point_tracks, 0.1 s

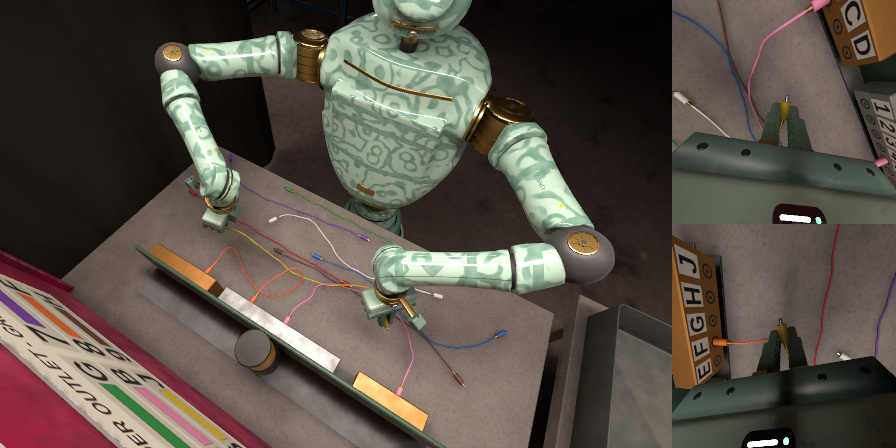R -317 4 850, -29 45 85, 25 -82 52, 11. L 119 230 730, 4 70 71, -96 23 -18, 11. Base. Camera 842, 4 -52 -85
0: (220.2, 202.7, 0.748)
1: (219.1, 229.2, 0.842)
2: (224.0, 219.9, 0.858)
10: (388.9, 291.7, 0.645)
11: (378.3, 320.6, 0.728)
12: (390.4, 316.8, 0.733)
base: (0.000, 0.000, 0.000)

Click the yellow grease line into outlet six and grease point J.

0: (220.3, 202.9, 0.749)
1: (220.0, 227.5, 0.845)
2: (223.2, 221.7, 0.855)
10: (389.0, 291.9, 0.645)
11: (380.5, 320.0, 0.729)
12: (388.3, 317.6, 0.732)
base: (0.000, -0.001, 0.000)
